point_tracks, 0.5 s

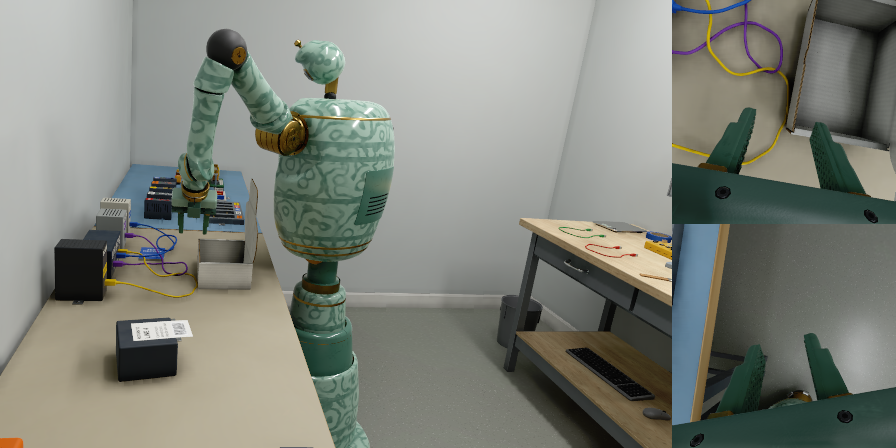R -162 -142 2325, -35 74 58, 83 -5 56, 37. L -385 12 1515, -20 74 64, 97 5 24, 50. Base. Camera 627, 11 -96 -26
0: (304.9, 165.6, 2.255)
1: (289.8, 188.8, 2.309)
2: (301.7, 188.6, 2.341)
10: (194.0, 193.1, 1.438)
11: (205.5, 228.2, 1.523)
12: (178.6, 226.9, 1.506)
base: (0.000, 0.000, 0.000)

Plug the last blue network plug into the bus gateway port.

0: (304.9, 165.6, 2.255)
1: (289.7, 188.8, 2.309)
2: (301.6, 188.6, 2.341)
10: (193.8, 192.9, 1.436)
11: (205.4, 227.9, 1.522)
12: (178.5, 226.6, 1.505)
